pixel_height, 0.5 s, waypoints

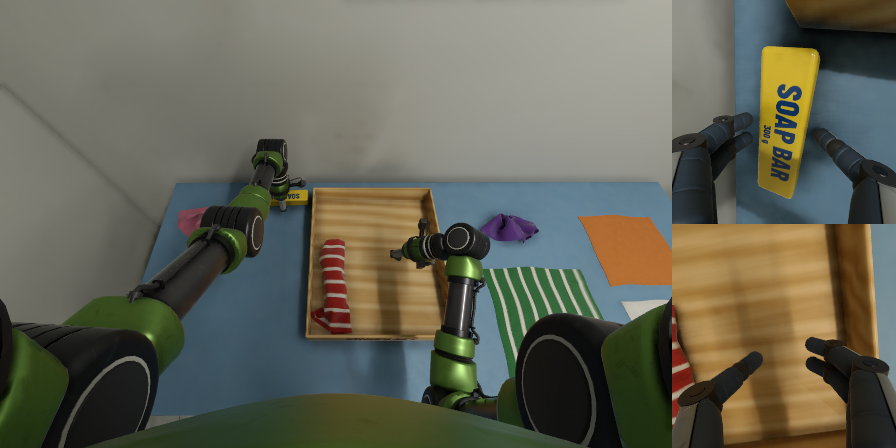R 217 770 321, 1 98 21, 100 0 -8, 45, tips 0 -31 145, 12 31 147, -12 31 146. L -185 843 595, -2 95 33, 5 33 -94, 65, tips 0 42 145, 12 -41 147, -12 -41 147. Base. Head 0 60. Camera 880, 0 87 49, 100 0 0

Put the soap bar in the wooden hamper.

R409258110501500500499t500500500i500501500m500501500 L285197028500500500497t500499500i500502500m500502500 B500500500 E500500
